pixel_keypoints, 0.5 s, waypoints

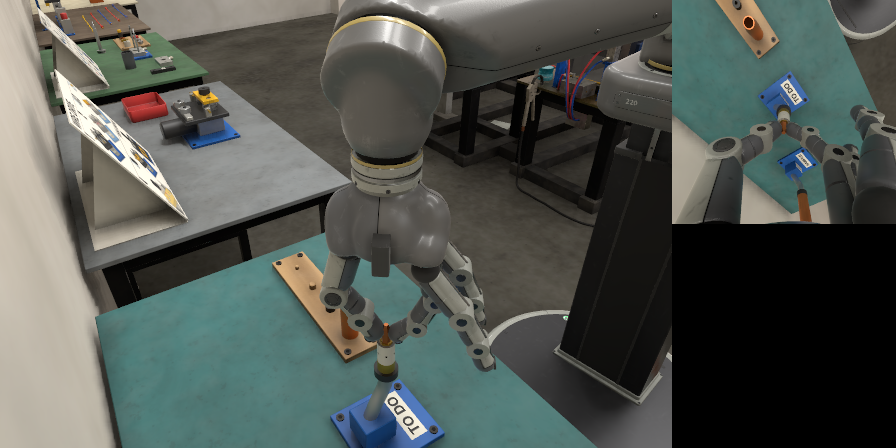R 54 107 516, 6 83 56, 98 5 -17, 3, tips 0 -14 175, 30 95 176, 0 12 178, -30 99 175. Camera 561, -6 -83 -55

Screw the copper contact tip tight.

R549508500534645501564647500t500495500i500500500m500505500r500500500
